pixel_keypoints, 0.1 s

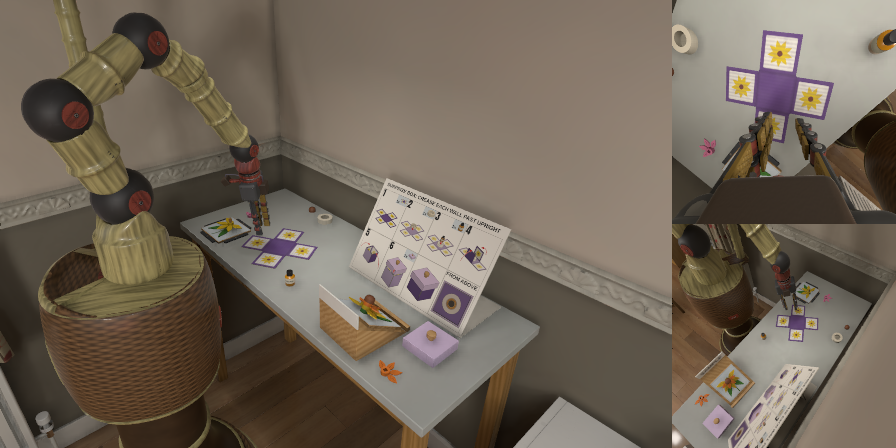R -242 3 1473, 7 79 61, -12 61 -78, 37. Base. Camera 813, 1 -88 -48

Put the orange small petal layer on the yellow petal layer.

R428459473436500472431515471 B500500500
